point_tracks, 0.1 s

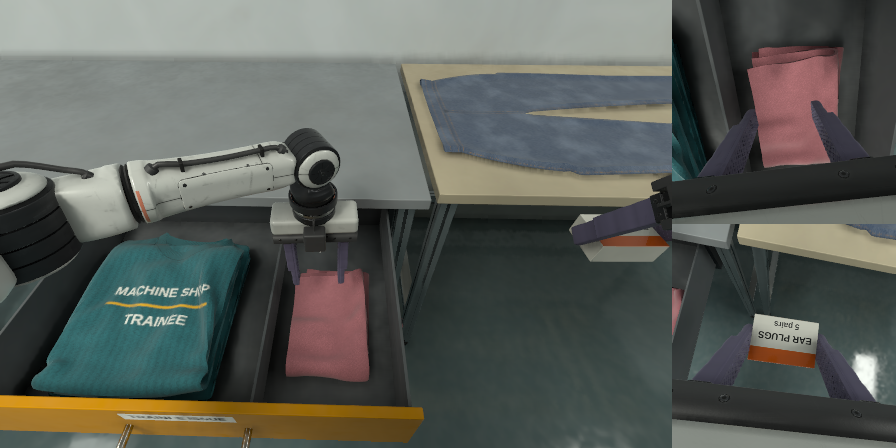R 356 13 416, 0 25 97, 100 0 0, 78. L -32 95 610, 0 70 72, 100 -3 3, 70. Base. Head 0 46. Camera 611, 0 -70 -72
0: (727.5, 204.3, 0.299)
1: (578.7, 233.1, 0.416)
2: (656.0, 232.9, 0.416)
10: (314.6, 230.4, 0.524)
11: (342.0, 273.6, 0.611)
12: (293.2, 275.3, 0.609)
base: (0.000, 0.000, 0.000)
head: (0.001, 0.798)

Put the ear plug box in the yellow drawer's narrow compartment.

0: (712.6, 203.9, 0.303)
1: (570.7, 232.5, 0.419)
2: (644.6, 232.4, 0.420)
10: (306.6, 231.6, 0.510)
11: (335.0, 276.2, 0.596)
12: (286.6, 277.8, 0.594)
head: (0.000, 0.798)
